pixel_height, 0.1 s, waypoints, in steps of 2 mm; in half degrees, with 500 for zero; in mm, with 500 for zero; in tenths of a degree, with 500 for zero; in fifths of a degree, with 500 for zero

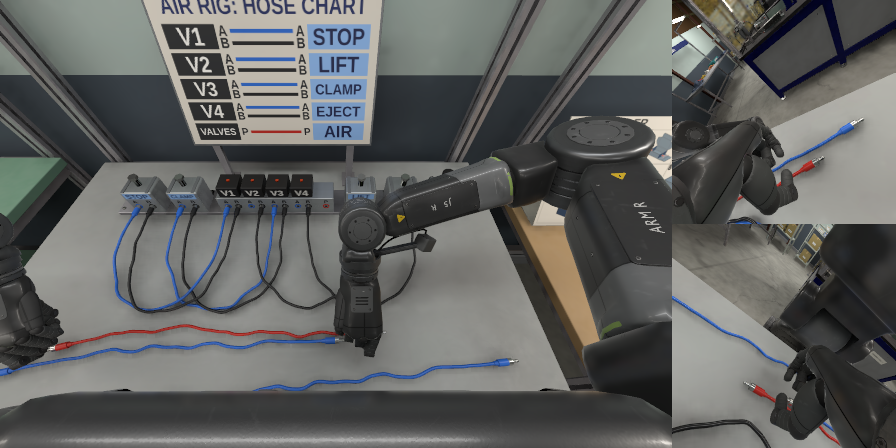R 54 508 119, 0 100 0, 0 0 -100, 9, tips 18 30 106, 17 65 108, 6 43 74, -10 40 66, -22 39 60. L -529 508 101, 0 100 0, -29 0 96, 10, tips 18 -29 106, 18 -65 108, 6 -43 74, -10 -40 66, -22 -39 59. Base. Head 0 54. Camera 1426, 0 82 58, 100 0 0

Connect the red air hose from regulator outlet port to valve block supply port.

R363329449500499500501t500500500i500500500m500500500r500500500l501500500 L059339449500501500501t500500500i500499500m500500499r500500499l500500500 B500500500 E499500
